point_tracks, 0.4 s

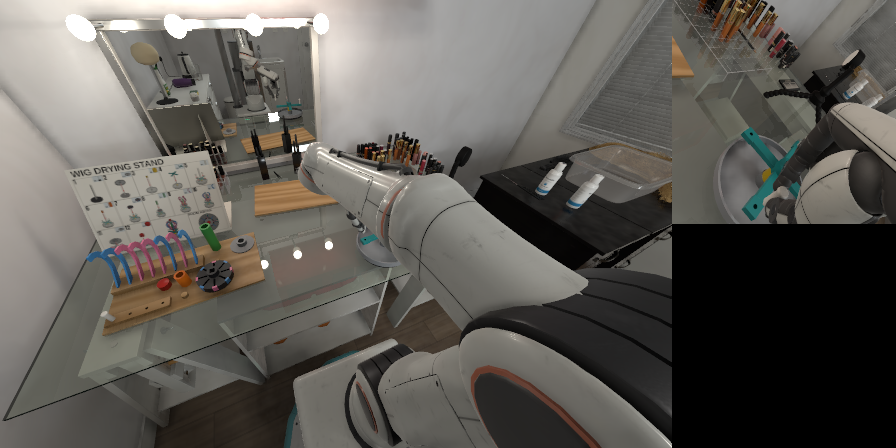R 86 1 685, 11 73 67, 73 -52 45, 0, tips 21 53 176, 23 81 178, 9 63 90, -14 61 80, -31 59 72. Base. Camera 632, 0 -72 -69
0: (361.9, 190.7, 0.604)
1: (360.8, 224.9, 0.680)
2: (365.2, 221.5, 0.689)
3: (0.021, 0.053, 0.176)
4: (0.023, 0.081, 0.178)
5: (0.009, 0.063, 0.090)
6: (-0.014, 0.061, 0.080)
7: (-0.031, 0.059, 0.072)
base: (0.000, 0.000, 0.000)

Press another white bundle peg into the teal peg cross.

0: (364.6, 196.2, 0.622)
1: (363.8, 228.7, 0.699)
2: (368.1, 225.3, 0.707)
3: (0.022, 0.063, 0.173)
4: (0.024, 0.071, 0.174)
base: (0.000, 0.000, -0.001)
